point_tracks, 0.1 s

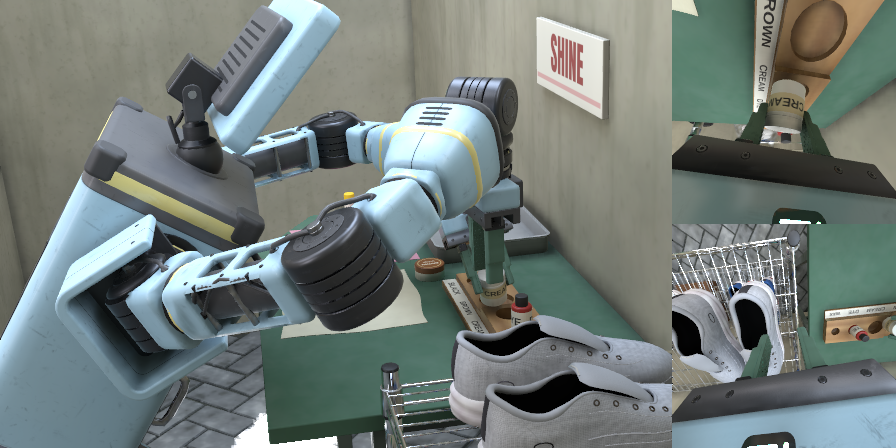R 192 54 1177, 9 94 33, -23 -31 92, 38. L 257 95 1517, 29 95 -16, 96 -28 6, 43. Base. Camera 694, -8 -94 -33
0: (483.0, 175.5, 1.137)
1: (494.9, 274.0, 1.151)
2: (477.8, 258.0, 1.204)
10: (469.4, 211.9, 1.535)
11: (510.1, 275.8, 1.519)
12: (473.8, 286.6, 1.515)
base: (0.000, 0.000, 0.000)

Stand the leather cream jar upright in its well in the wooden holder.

0: (482.9, 175.2, 1.138)
1: (494.9, 273.7, 1.151)
2: (477.8, 257.8, 1.204)
10: (475.2, 214.7, 1.543)
11: (515.4, 277.8, 1.516)
12: (483.4, 286.8, 1.506)
